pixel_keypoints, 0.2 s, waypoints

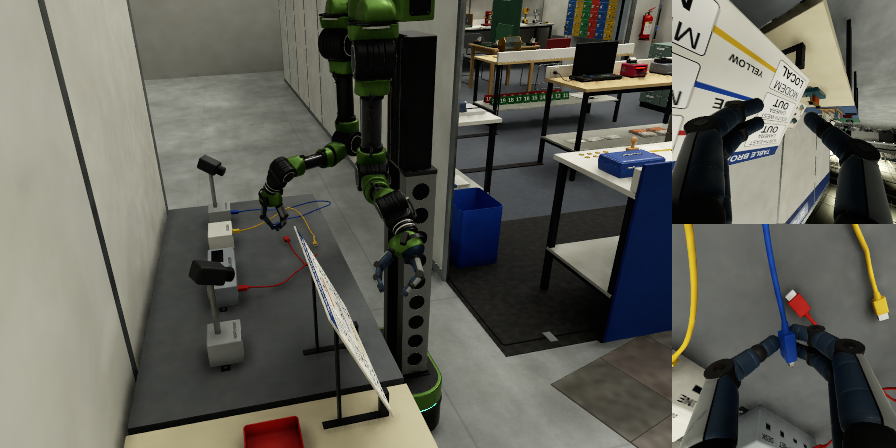R -230 8 1960, 12 91 40, 94 3 -35, 8, tips 0 -12 143, 12 13 145, -12 13 145. L 139 152 1244, -33 84 -42, 90 15 -40, 44, tips 0 31 145, 12 -30 146, -12 -30 147. Base. Camera 899, -3 -91 -42

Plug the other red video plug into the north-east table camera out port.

R430458496430501498433502500t500510496i500493497m500492497 L570529500570597499543588501t500500500i500500500m500500500 B500500500
